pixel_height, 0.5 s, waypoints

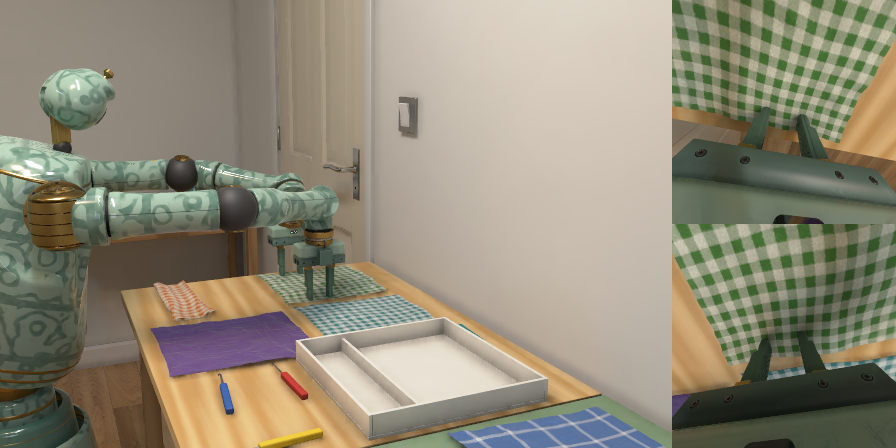R -42 508 1585, 0 100 0, 92 0 39, 37. L -120 508 1781, -1 100 0, -92 0 -39, 38. Base. Camera 521, 0 21 98, 100 1 0

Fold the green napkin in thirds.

R319293011500500500493 L290271009499500500493 B500500500
